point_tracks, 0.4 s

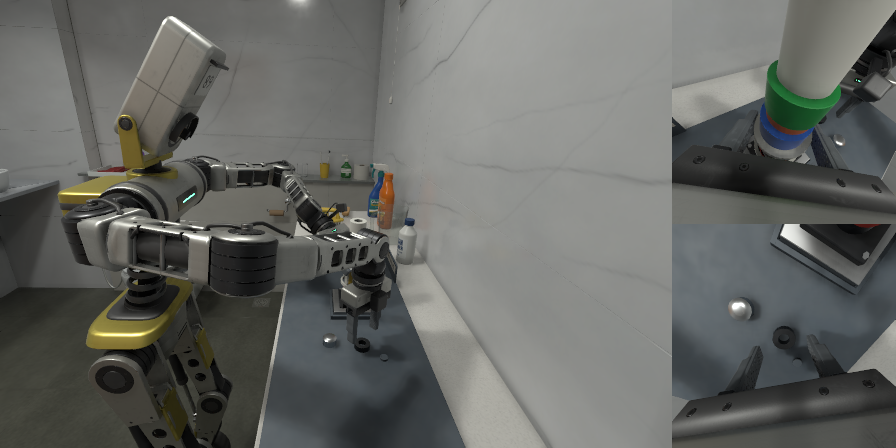R 62 238 729, -4 93 35, 74 -21 64, 62. L 52 108 856, 62 70 -36, -67 24 -70, 71. Base. Camera 539, 4 -94 -35
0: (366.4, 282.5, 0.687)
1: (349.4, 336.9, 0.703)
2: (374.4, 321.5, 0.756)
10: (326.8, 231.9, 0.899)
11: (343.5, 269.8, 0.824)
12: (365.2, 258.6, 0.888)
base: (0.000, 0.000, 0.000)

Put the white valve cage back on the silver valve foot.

0: (365.1, 295.7, 0.698)
1: (348.4, 348.9, 0.714)
2: (373.1, 333.0, 0.767)
10: (326.7, 242.8, 0.911)
11: (344.4, 280.5, 0.839)
12: (363.4, 269.9, 0.896)
